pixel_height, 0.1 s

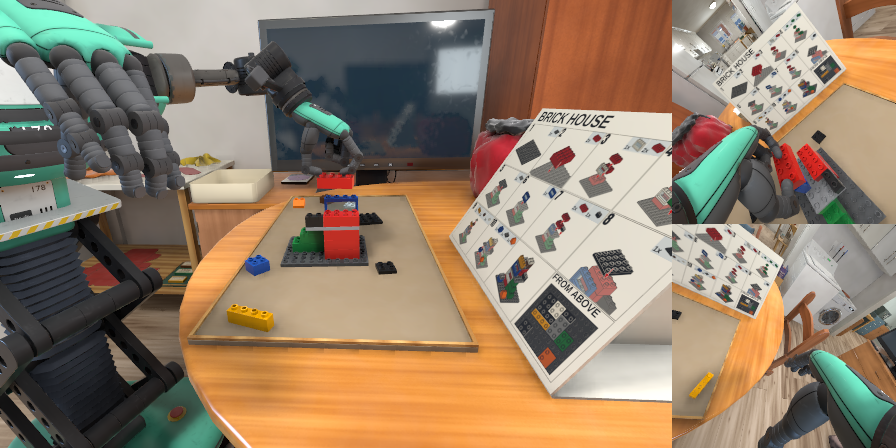R -182 48 273, 0 100 0, 90 0 -43, 96, tips 15 -12 123, 21 106 124, 4 107 126, -13 107 122, -28 104 102. L -12 131 604, 2 100 -1, -98 3 19, 20, tips 16 -23 106, 17 -70 108, 7 -45 62, -10 -42 56, -22 -42 51. Base. Camera 287, -1 34 94, 100 3 0

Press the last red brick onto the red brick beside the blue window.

R115170239500500500500t500500500m500500500r500500500 L335191137500483499484t501495498i501505498m500501501r500500500l500500500 B500500500
